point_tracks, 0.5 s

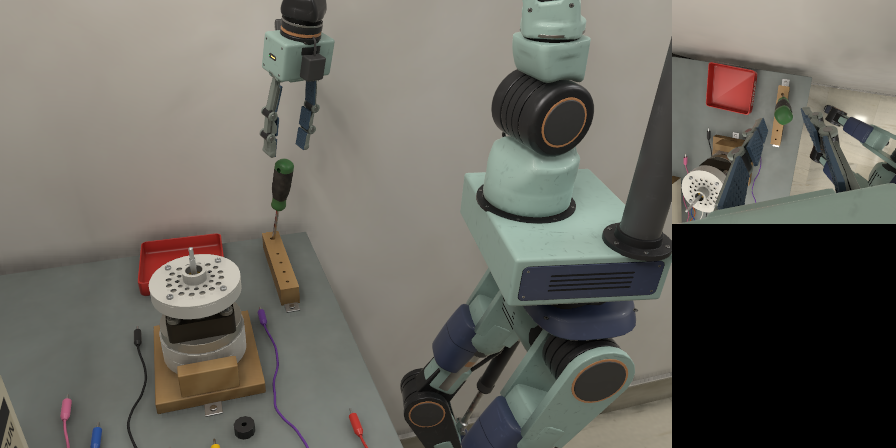R -83 -144 1032, -16 80 57, 77 -26 58, 56. Base. Camera 642, 0 -86 -51
0: (294.7, 72.2, 0.963)
1: (267.6, 142.9, 1.010)
2: (304.1, 134.8, 1.054)
base: (0.000, 0.000, 0.000)

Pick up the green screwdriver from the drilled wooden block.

0: (296.2, 73.5, 0.965)
1: (267.5, 143.4, 1.011)
2: (304.4, 136.3, 1.055)
